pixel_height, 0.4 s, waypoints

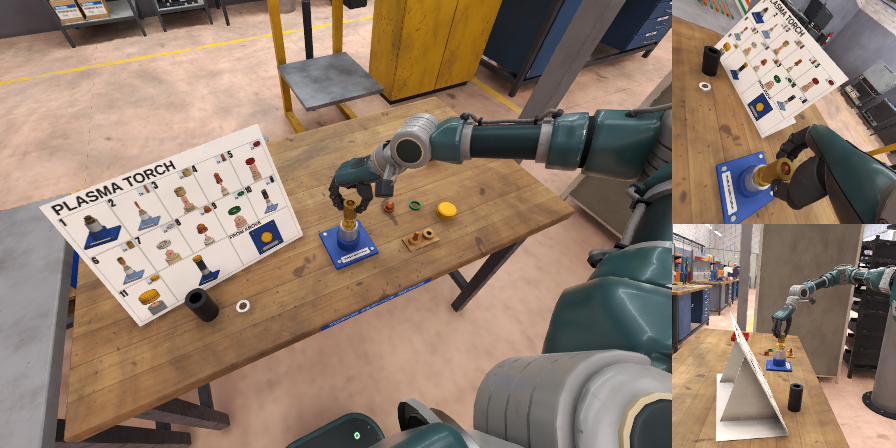R 31 501 431, 0 100 -1, -91 1 41, 25, tips 14 27 124, 23 67 125, 6 67 126, -10 43 55, -22 42 51. Base. Head -24 53. Camera 656, 0 80 60, 100 0 0

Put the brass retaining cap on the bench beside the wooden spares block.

R351186213500525500485t501515496i499493498m500492497r500500500l500500500 B500500500
